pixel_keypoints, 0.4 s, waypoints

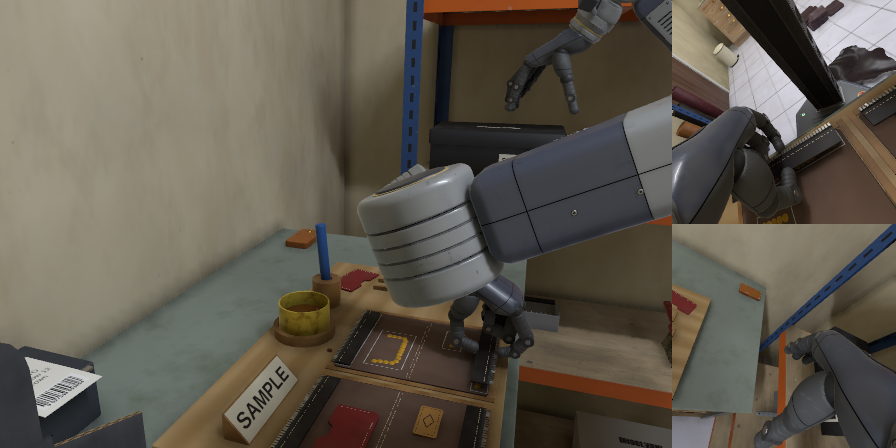R 380 -218 980, 0 96 29, -76 -19 62, 96, tips 15 -12 123, 21 106 124, 4 106 125, -13 107 122, -28 104 102. L 204 177 712, 1 96 29, -94 -9 33, 12, tips 18 -27 107, 18 -65 109, 7 -45 63, -10 -43 56, -22 -42 51. Base. Camera 1229, 0 -96 -29

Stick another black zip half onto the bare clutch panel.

R710221500735325500672321500 L657571499642693496658697502t500491495i502511495m500500501r500501500l501500500 B500500500
